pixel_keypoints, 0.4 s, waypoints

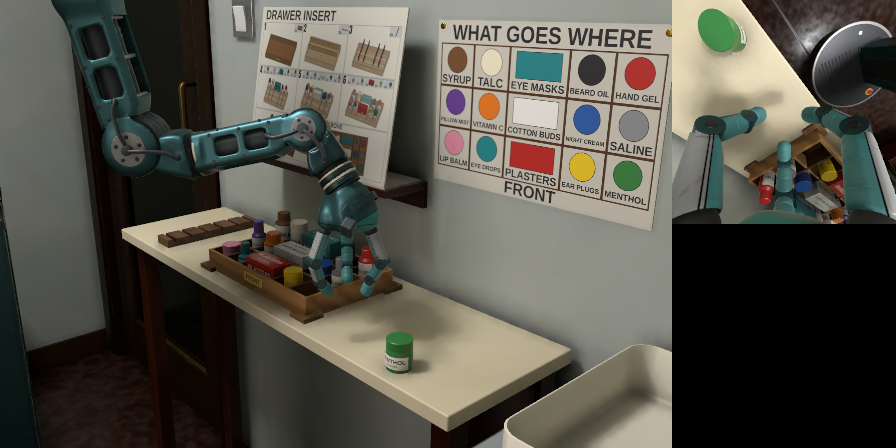R 18 91 1096, 0 95 31, -86 -16 48, 49, tips 0 -33 153, 28 16 152, -28 16 152. Base. Camera 1335, -1 -95 -31

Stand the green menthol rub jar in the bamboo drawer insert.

R565519407586646407541629414t500500500i500500500m500500500 B500500500
